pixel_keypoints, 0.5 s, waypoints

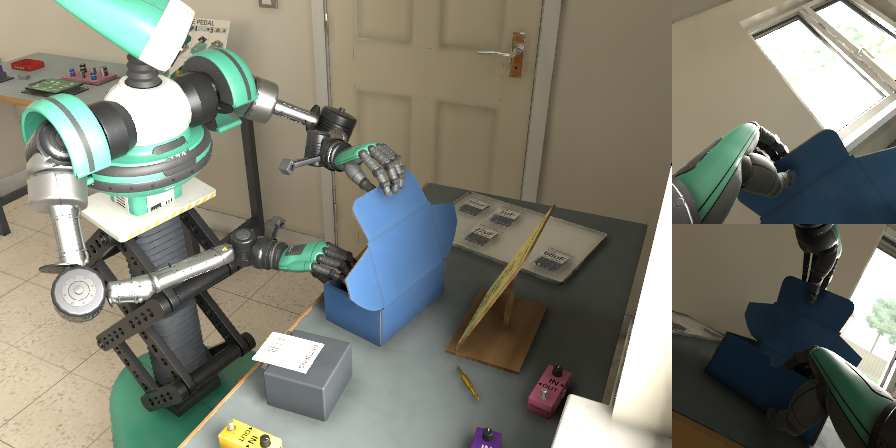R 21 113 1311, 75 64 19, 58 -49 -66, 51, tips 15 14 124, 21 80 125, 4 80 125, -12 81 122, -27 83 110. L 92 -58 1185, 56 77 -30, -31 54 78, 9, tips 15 -34 125, 21 -59 125, 4 -59 125, -12 -59 122, -28 -62 109. Base. Camera 1598, -4 -87 -49

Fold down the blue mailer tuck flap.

R465525500498593502521568498t500500500i500501501m500500500r500500500l499499500 L508378502543453499547443505t501483495i500510497m500507498r500509500l500510500 B500500500
